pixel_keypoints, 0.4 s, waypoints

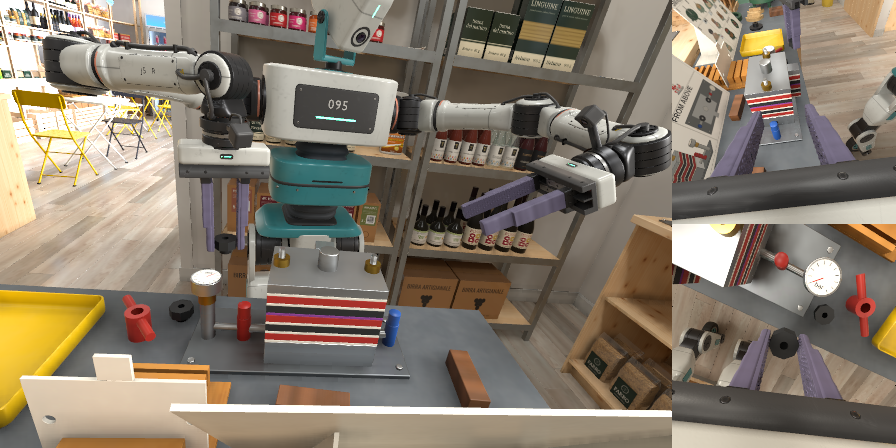R -188 30 571, -12 91 39, -92 4 -39, 37. L 227 -11 533, -92 38 9, -8 -40 91, 56. Base. Camera 1265, 12 -91 -39

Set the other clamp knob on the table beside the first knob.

R389491559394582539383582569 L715444500 B500500500
